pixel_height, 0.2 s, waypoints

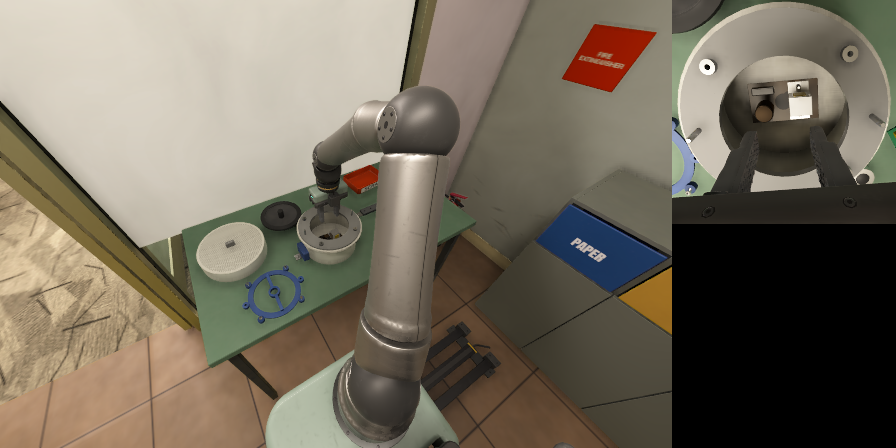R -23 576 580, 0 100 0, 87 0 50, 44. Base. Camera 723, 0 73 68, 100 0 0

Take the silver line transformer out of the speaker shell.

R330216137500500500500
